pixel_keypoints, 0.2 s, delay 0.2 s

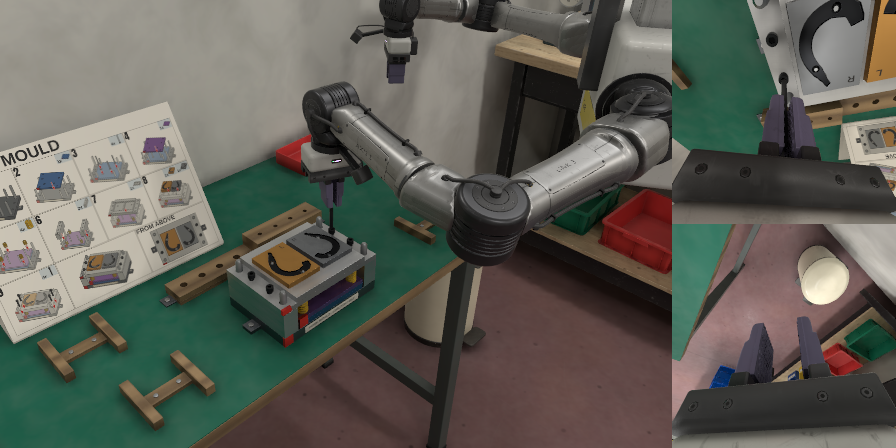R 148 -370 1559, -1 83 56, -4 -56 83, 28. L -9 -49 1127, 0 83 56, -94 19 -28, 6. Base. Camera 754, 1 -83 -56

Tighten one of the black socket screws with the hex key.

R561206500 L494372503489463504500460502 B500500500
